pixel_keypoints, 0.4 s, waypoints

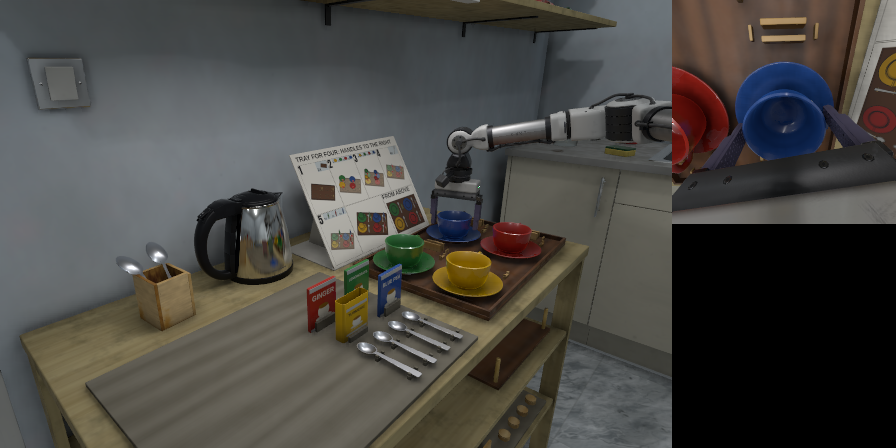R 327 -6 1194, 1 94 34, -87 -16 47, 104. Base. Camera 461, -1 -94 -34

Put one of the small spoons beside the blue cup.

R620427498641497496594485499 B500500500
